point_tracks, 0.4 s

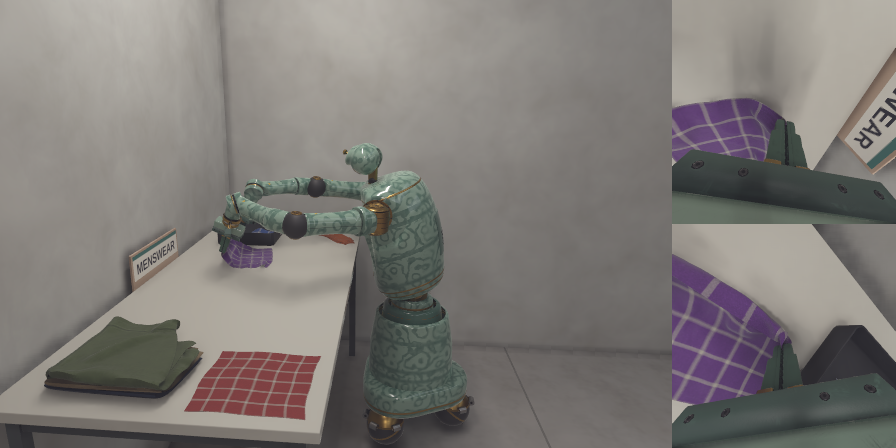R -421 41 2136, -38 88 27, -70 -47 54, 2. L -437 96 1923, -33 82 47, -92 -38 1, 2. Base. Camera 1436, 0 -97 -25
0: (246.3, 207.6, 2.103)
1: (238.6, 233.7, 2.130)
2: (235.6, 231.3, 2.142)
10: (229.5, 222.5, 1.867)
11: (219.6, 246.8, 1.923)
12: (224.8, 248.9, 1.923)
base: (0.000, 0.000, 0.000)

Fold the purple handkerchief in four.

0: (246.9, 206.5, 2.104)
1: (239.1, 232.6, 2.131)
2: (236.2, 230.3, 2.142)
10: (230.8, 221.3, 1.866)
11: (221.0, 245.7, 1.922)
12: (225.8, 247.7, 1.922)
